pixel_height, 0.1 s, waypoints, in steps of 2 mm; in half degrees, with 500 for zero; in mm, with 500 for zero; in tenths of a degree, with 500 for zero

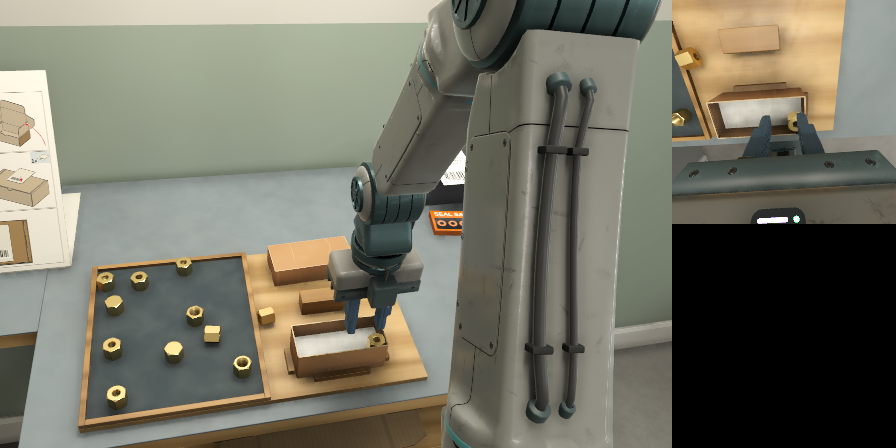R 95 630 540, 0 100 0, 97 0 25, 31. Base. Camera 1509, 6 65 76, 100 -9 0

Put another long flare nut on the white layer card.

R313300437500491500500 B500500500
